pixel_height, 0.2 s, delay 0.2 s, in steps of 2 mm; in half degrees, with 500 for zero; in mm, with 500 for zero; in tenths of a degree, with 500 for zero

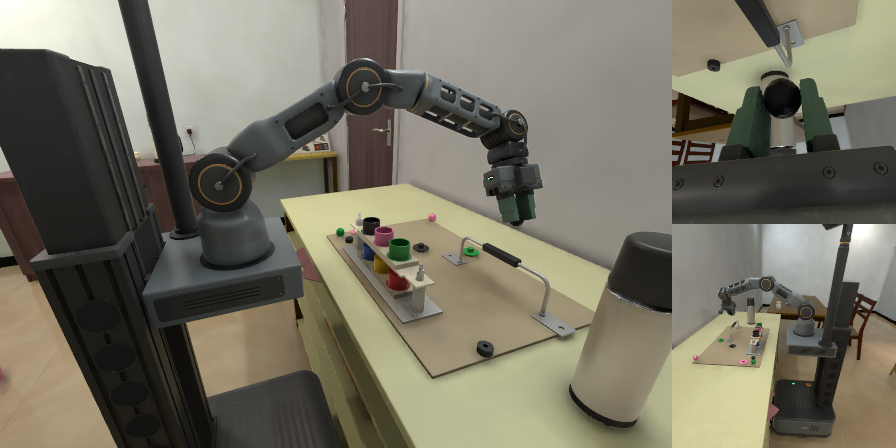R 381 236 602, 8 88 -46, 99 -1 17, 28. Base. Camera 1181, -1 37 93, 100 4 0

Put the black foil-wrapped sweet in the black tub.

R465208475500573500499 B500500500
